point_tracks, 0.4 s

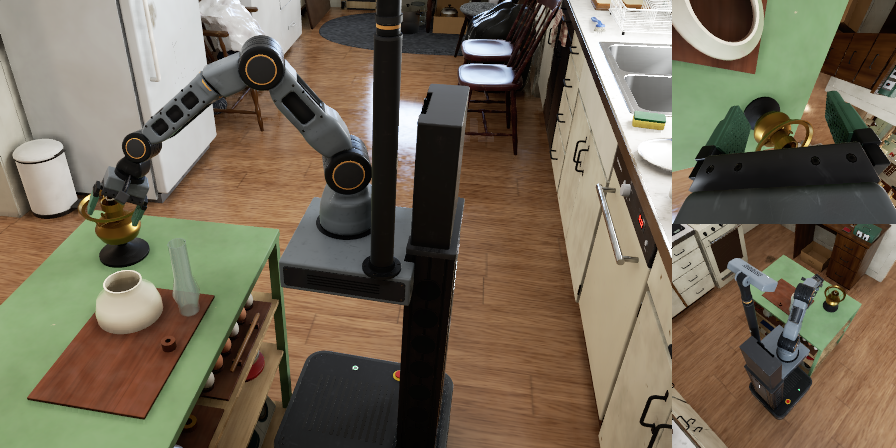R -531 -26 1483, -47 82 34, -82 -26 -51, 94. Base. Camera 1017, -2 -83 -55
0: (130.8, 169.5, 1.443)
1: (136.2, 218.3, 1.512)
2: (88.4, 205.3, 1.454)
base: (0.000, 0.000, 0.000)

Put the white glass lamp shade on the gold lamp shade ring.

0: (133.6, 176.5, 1.414)
1: (137.7, 230.6, 1.462)
2: (90.5, 210.6, 1.435)
